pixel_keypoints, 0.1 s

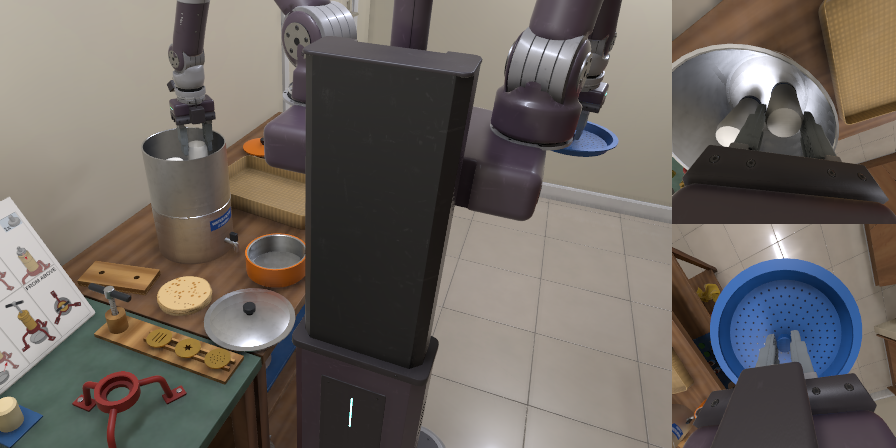R 547 -216 1209, 10 71 70, 83 33 -46, 21. L -346 -191 1294, -4 83 55, 86 -24 44, 49. Base. Camera 1579, 3 -84 -54

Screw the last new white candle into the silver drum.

R745291500726357498741362501 L356317502372383500349390503 B500500500
